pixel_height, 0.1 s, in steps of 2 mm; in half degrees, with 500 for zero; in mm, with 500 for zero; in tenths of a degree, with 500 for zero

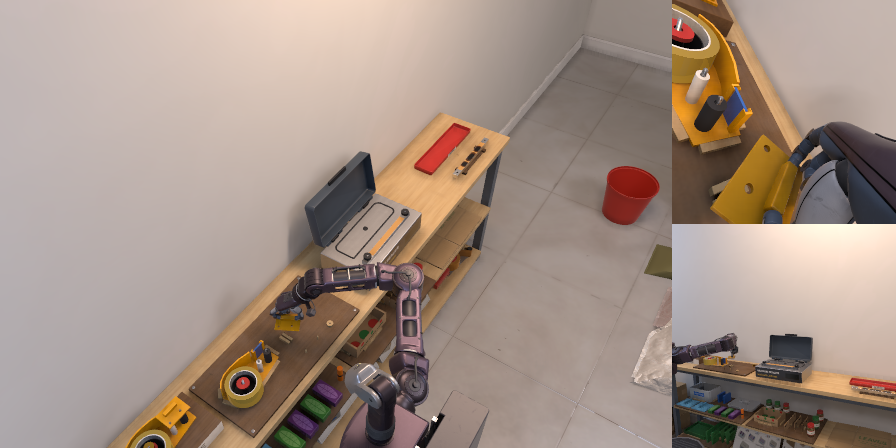R -196 1513 1068, 2 100 0, -100 2 9, 25, tips 14 14 91, 14 65 91, 5 38 53, -8 35 47, -18 35 43. Base. Camera 2390, -2 72 70, 100 3 0

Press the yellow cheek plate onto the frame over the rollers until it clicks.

R279325439500468500485t501516496i502484495m500500500r500499501l500500500
